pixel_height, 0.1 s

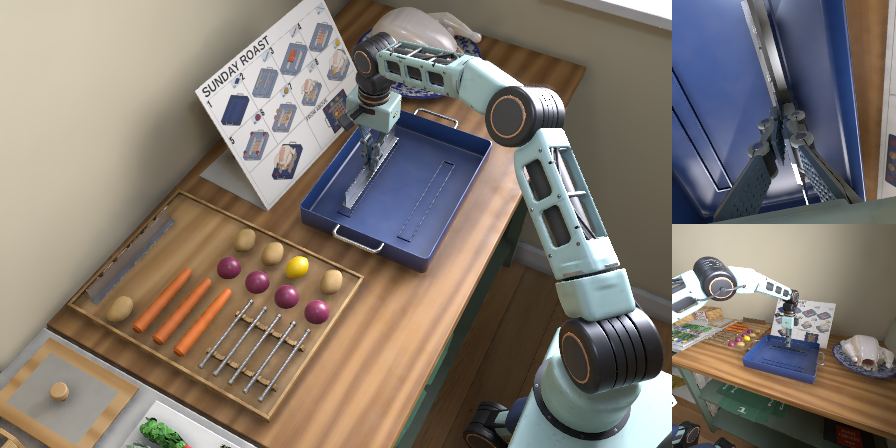R 73 1090 1058, 1 100 0, -88 1 47, 1. Base. Camera 1148, 0 78 63, 100 0 0

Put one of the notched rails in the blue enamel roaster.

R370162052501500500499 B500500500
